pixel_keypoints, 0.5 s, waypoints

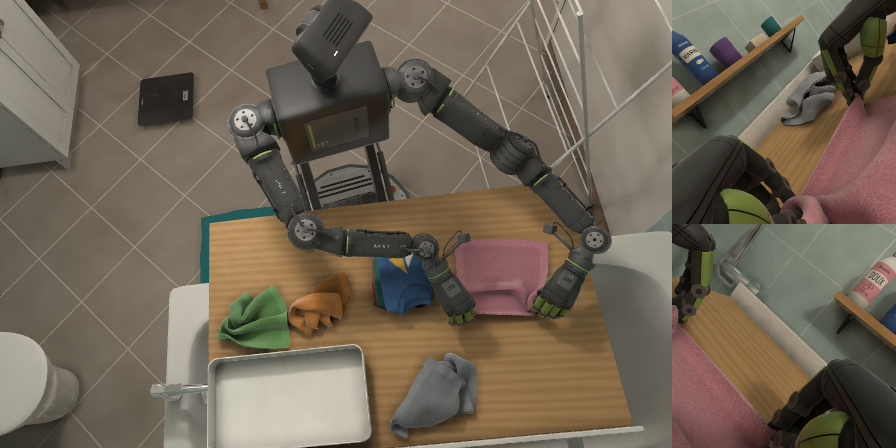R 336 237 1348, 32 68 66, 40 53 -74, 0, tips 15 46 124, 22 53 126, 5 44 122, -13 47 122, -28 49 109. L 516 214 1337, -17 66 73, 60 -52 61, 0, tips 17 -42 123, 20 -59 125, 2 -51 127, -13 -48 122, -27 -49 110. Base. Camera 2248, -11 -37 -92

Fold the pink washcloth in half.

R622595497625630502633642495t500483500i500516499m499530504r499524501l498525501 L723584497704616502698631494t498517501i501487501m501480500r499475502l498475501 B500500500
